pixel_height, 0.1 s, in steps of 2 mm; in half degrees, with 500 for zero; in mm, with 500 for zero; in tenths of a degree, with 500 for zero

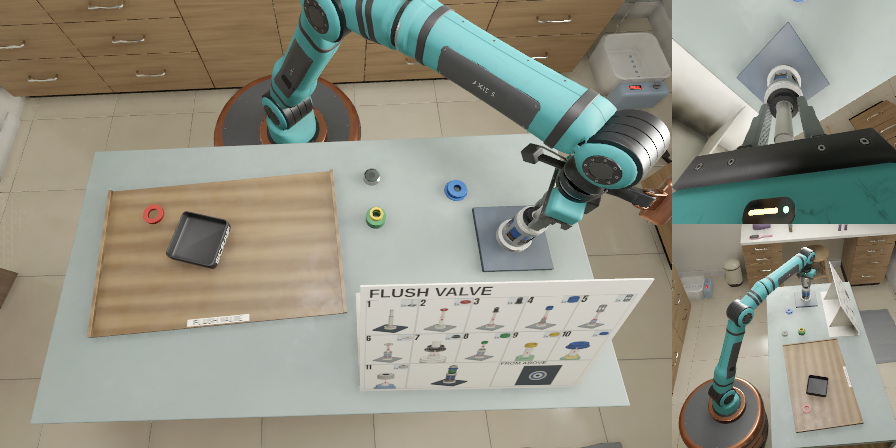R 367 668 277, 0 100 0, 44 0 90, 37. Base. Camera 1688, -3 93 37, 100 3 0

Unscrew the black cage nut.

R539214510500424500489 B500500500
